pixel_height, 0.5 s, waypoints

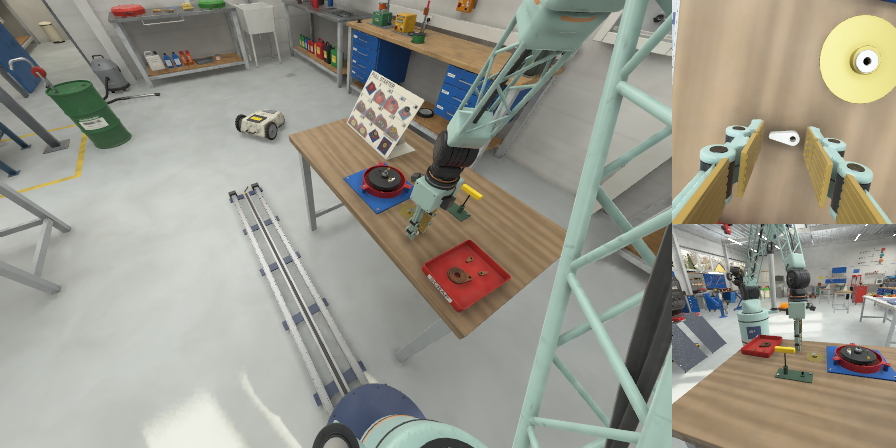R 302 665 502, 0 100 0, 83 0 56, 46. Base. Camera 696, 0 78 62, 100 0 0

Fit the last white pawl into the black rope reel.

R416229026500501500460 B500500500
